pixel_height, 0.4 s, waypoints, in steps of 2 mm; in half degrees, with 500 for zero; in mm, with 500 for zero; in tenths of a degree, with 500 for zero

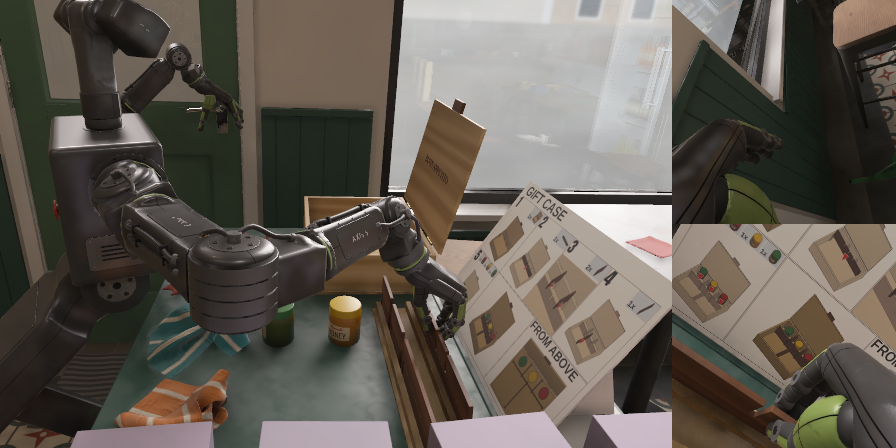R 184 478 719, -1 100 0, 100 1 8, 0, tips 14 38 125, 19 53 125, 3 53 125, -14 52 122, -29 51 109. L -331 318 1496, 0 100 0, -89 0 -45, 96, tips 15 12 123, 21 -106 124, 4 -106 125, -13 -107 122, -28 -104 102. Base. Camera 1347, 1 38 92, 100 -4 0

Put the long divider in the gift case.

R434314445500501500500t506541477i500482491m502490494r502492497l502498499 L220125515 B499500500
